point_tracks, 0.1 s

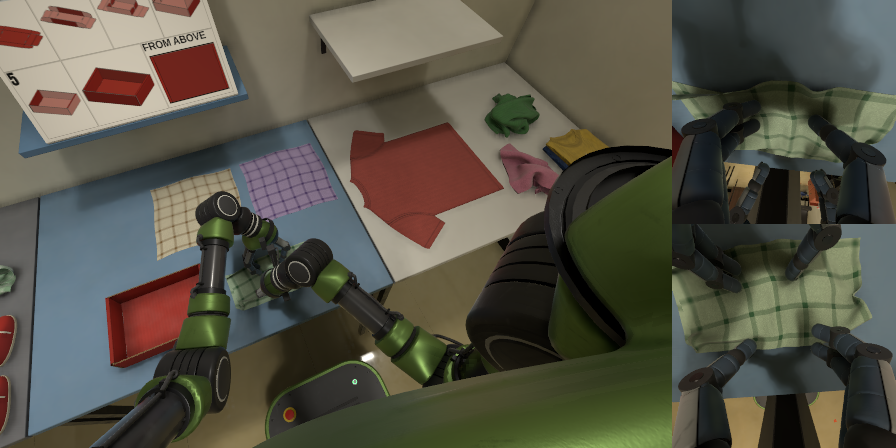R -134 157 830, -8 25 96, 91 -37 17, 60, tips 0 -40 145, 12 38 147, -12 38 147. L -184 110 888, 7 72 69, 92 -32 24, 52, tips 0 36 145, 12 -33 147, -12 -34 146. Base. Camera 842, 0 -50 -86
0: (279.2, 279.9, 0.714)
1: (268.7, 290.0, 0.823)
2: (297.8, 277.4, 0.837)
3: (0.000, -0.040, 0.145)
4: (0.012, 0.038, 0.147)
5: (-0.012, 0.038, 0.147)
10: (258.6, 232.6, 0.805)
11: (281.1, 258.3, 0.897)
12: (255.9, 267.4, 0.879)
13: (0.000, 0.036, 0.145)
14: (0.012, -0.033, 0.147)
15: (-0.012, -0.034, 0.146)
base: (0.000, 0.000, 0.000)

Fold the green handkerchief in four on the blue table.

0: (279.2, 279.9, 0.714)
1: (268.8, 289.9, 0.823)
2: (297.8, 277.4, 0.837)
3: (0.000, -0.039, 0.145)
4: (0.012, 0.038, 0.146)
10: (258.1, 231.4, 0.802)
11: (279.8, 257.7, 0.893)
12: (256.6, 266.1, 0.877)
13: (0.000, 0.032, 0.145)
14: (0.012, -0.027, 0.147)
15: (-0.012, -0.029, 0.146)
